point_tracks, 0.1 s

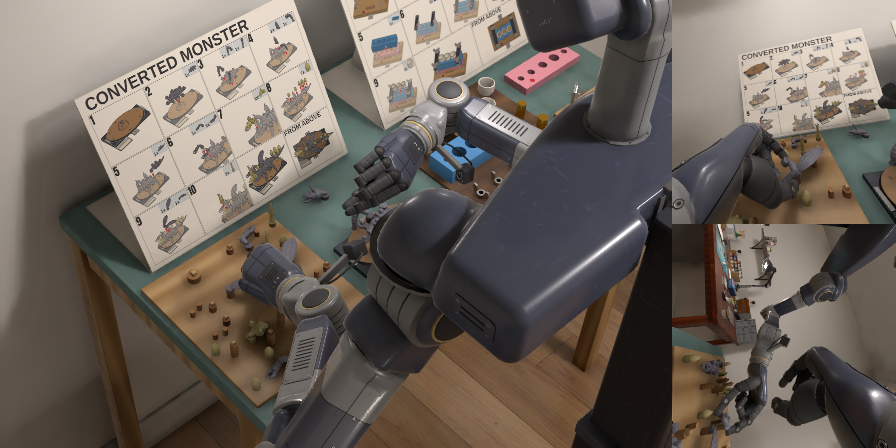R 25 -27 1643, -82 57 7, 9 25 -96, 7, tips 15 31 125, 15 63 126, 6 43 74, -10 40 66, -21 39 60. L -90 71 1701, 2 13 99, 78 61 -10, 19, tips 15 -22 124, 15 -70 126, 7 -44 70, -10 -40 62, -22 -39 57. Base. Camera 1345, 1 -68 -73
0: (417.8, 158.3, 1.635)
1: (350.7, 202.9, 1.656)
2: (352.6, 207.1, 1.630)
3: (0.015, 0.031, 0.125)
4: (0.015, 0.063, 0.126)
5: (0.006, 0.043, 0.074)
6: (-0.010, 0.040, 0.066)
7: (-0.021, 0.039, 0.060)
10: (270.9, 261.9, 1.582)
11: (286.8, 277.2, 1.699)
12: (266.8, 261.4, 1.703)
13: (0.015, -0.022, 0.124)
14: (0.015, -0.070, 0.126)
15: (0.007, -0.044, 0.070)
16: (-0.010, -0.040, 0.062)
17: (-0.022, -0.039, 0.057)
base: (0.000, 0.000, 0.000)

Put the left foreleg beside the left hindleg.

0: (417.6, 157.8, 1.634)
1: (350.8, 203.0, 1.656)
2: (352.7, 207.0, 1.630)
6: (-0.010, 0.041, 0.065)
10: (270.4, 248.0, 1.559)
11: (282.7, 261.5, 1.677)
12: (270.1, 251.5, 1.679)
13: (0.015, -0.027, 0.123)
14: (0.015, -0.065, 0.125)
17: (-0.021, -0.039, 0.056)
